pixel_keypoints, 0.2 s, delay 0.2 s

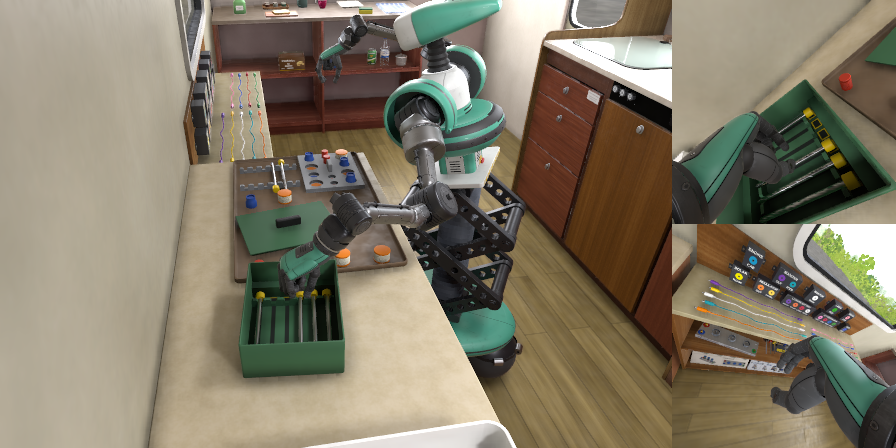R -25 -545 1961, 0 84 54, -97 -14 21, 30, tips 15 25 124, 24 69 125, 7 69 125, -10 40 66, -21 39 60. L -76 142 1080, 0 84 54, 100 -4 7, 5, tips 15 -32 125, 15 -61 125, 6 -43 74, -10 -40 65, -22 -40 58. Base. Camera 779, 0 -84 -54

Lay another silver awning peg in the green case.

R492234500500284499485282501t500500500i500500500m500500500r500500500l500500500 L458473540465544537456545538t500500500i500500500m499500500r500500501l501501502 B500500500
